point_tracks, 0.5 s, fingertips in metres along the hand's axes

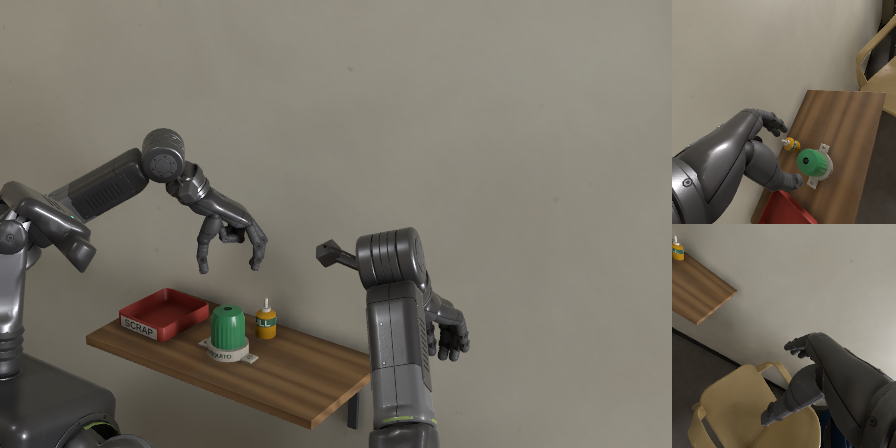R 102 187 1472, -4 92 38, 56 -30 78, 96, tips 15 -12 123, 21 106 124, 4 106 125, -13 107 122, -28 104 102. L -179 67 1882, -4 92 38, -95 9 -31, 71, tips 15 -4 125, 24 -89 126, 6 -91 125, -10 -40 66, -21 -39 60. Base. Camera 962, 4 -92 -38
0: (419.2, 282.7, 1.426)
1: (390.1, 383.2, 1.427)
2: (434.5, 348.1, 1.517)
3 thumb: (0.015, -0.012, 0.123)
4 index: (0.021, 0.106, 0.124)
5 middle: (0.004, 0.106, 0.125)
6 ring: (-0.013, 0.107, 0.122)
7 little: (-0.028, 0.104, 0.102)
10: (228.4, 196.1, 1.836)
11: (201.7, 265.4, 1.868)
12: (254.5, 259.9, 1.896)
13 thumb: (0.015, -0.004, 0.125)
14 index: (0.024, -0.089, 0.126)
15 middle: (0.006, -0.091, 0.125)
16 ring: (-0.010, -0.040, 0.066)
17 little: (-0.021, -0.039, 0.060)
base: (0.000, 0.000, 0.000)

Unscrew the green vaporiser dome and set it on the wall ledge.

0: (419.2, 282.8, 1.426)
1: (390.2, 383.3, 1.427)
2: (434.6, 348.1, 1.517)
10: (228.5, 228.4, 1.860)
11: (204.5, 288.6, 1.919)
12: (252.9, 298.0, 1.893)
15 middle: (0.006, -0.089, 0.125)
17 little: (-0.022, -0.039, 0.059)
